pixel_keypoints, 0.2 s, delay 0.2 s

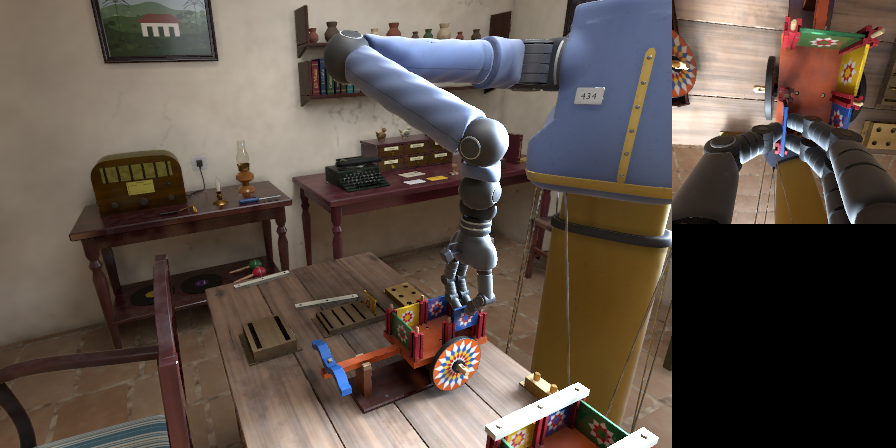R 288 178 874, 3 93 37, -42 -33 84, 0, tips 0 -12 176, 15 11 177, -15 11 178. Base. Camera 676, -4 -94 -34

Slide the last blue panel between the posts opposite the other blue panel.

R633564513630637515625632508t500511495i500491496m500491497 B500500500
